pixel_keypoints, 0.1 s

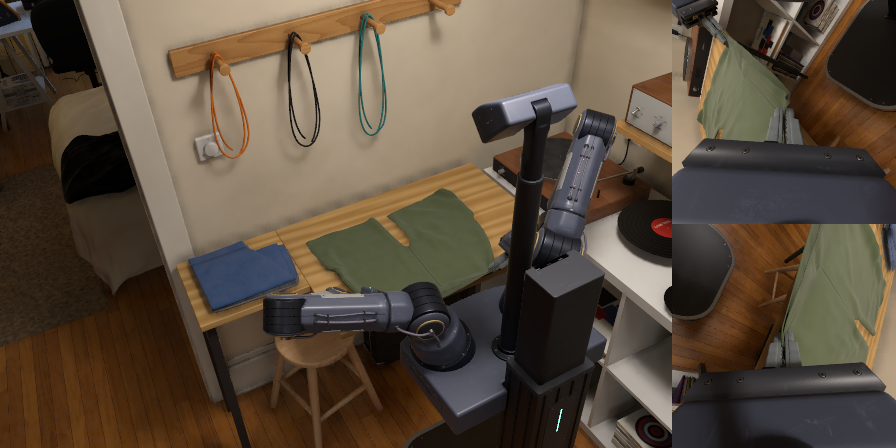R 489 133 1972, -60 58 55, -71 -70 -4, 3. L 163 255 1865, 75 19 64, -24 97 -1, 4. Base. Camera 2173, -9 -78 -62

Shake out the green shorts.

R685531500657566500655562500 L525623500553637500556622500 B500500500
